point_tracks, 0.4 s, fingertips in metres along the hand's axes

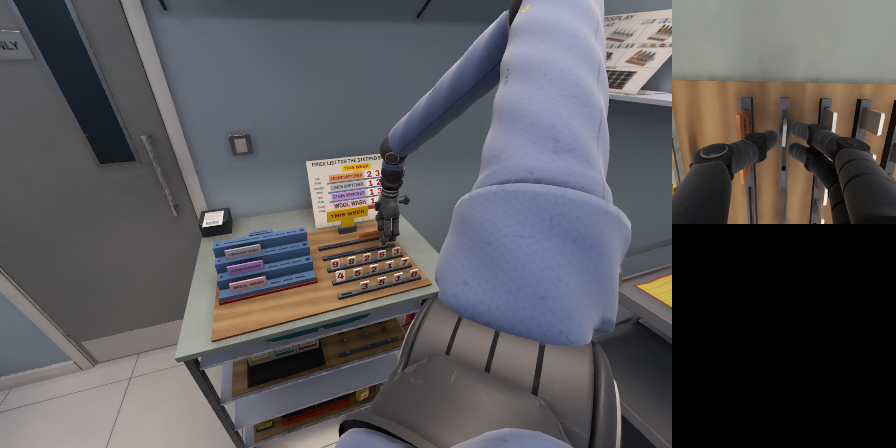R 188 44 1001, 0 83 56, 26 54 -80, 14, tips 0 -19 176, 15 17 178, -15 17 178. Base. Head -51 33. Camera 1516, 0 -83 -55
0: (386.8, 207.8, 0.933)
1: (381.5, 231.9, 1.014)
2: (385.1, 236.9, 0.987)
3 thumb: (0.000, -0.019, 0.176)
4 index: (0.015, 0.017, 0.178)
5 middle: (-0.015, 0.017, 0.178)
base: (0.000, 0.000, 0.000)
head: (-0.897, 0.582)

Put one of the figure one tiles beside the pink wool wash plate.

0: (386.3, 210.7, 0.940)
1: (381.3, 234.6, 1.020)
2: (384.3, 239.0, 0.996)
3 thumb: (0.000, -0.017, 0.176)
4 index: (0.015, 0.015, 0.177)
5 middle: (-0.015, 0.015, 0.177)
